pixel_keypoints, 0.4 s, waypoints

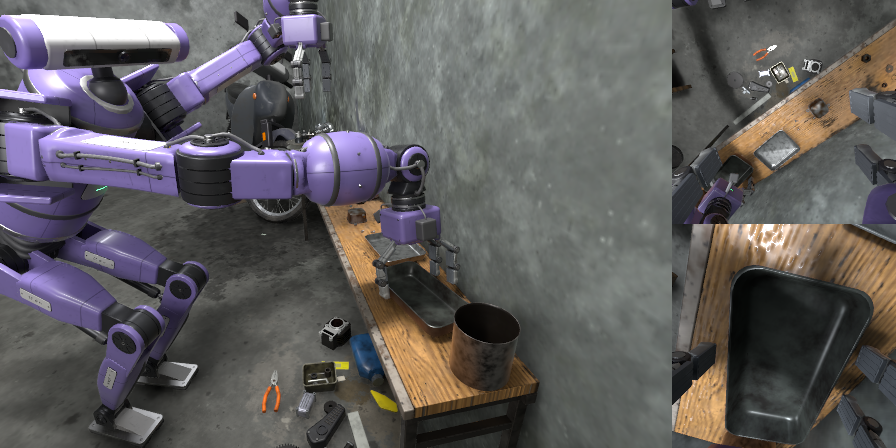R 159 127 731, 13 96 24, 91 -21 36, 128. L -64 -309 873, 4 90 43, 22 -42 88, 128. Camera 459, -4 -90 -43

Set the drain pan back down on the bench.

R573494487544596486609566490 L469223500
